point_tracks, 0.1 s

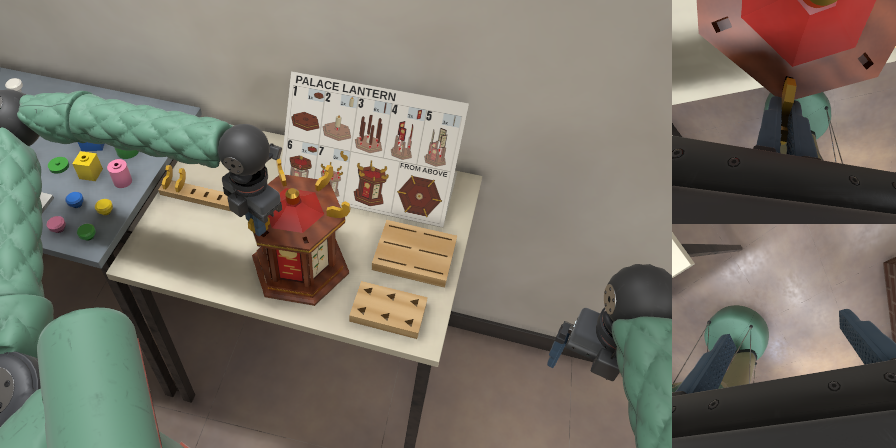R 379 224 964, 2 63 77, 87 38 -33, 110. L -155 5 1288, 1 64 77, 74 51 -43, 8. Base. Camera 1236, -2 -63 -78
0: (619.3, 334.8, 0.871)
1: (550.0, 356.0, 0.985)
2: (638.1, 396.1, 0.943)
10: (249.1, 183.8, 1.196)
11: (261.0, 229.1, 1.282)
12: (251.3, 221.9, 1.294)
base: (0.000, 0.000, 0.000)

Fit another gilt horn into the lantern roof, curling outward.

0: (619.4, 334.8, 0.871)
1: (550.1, 356.0, 0.985)
2: (638.2, 396.2, 0.943)
10: (249.2, 185.3, 1.197)
11: (260.1, 229.2, 1.286)
12: (253.1, 223.9, 1.295)
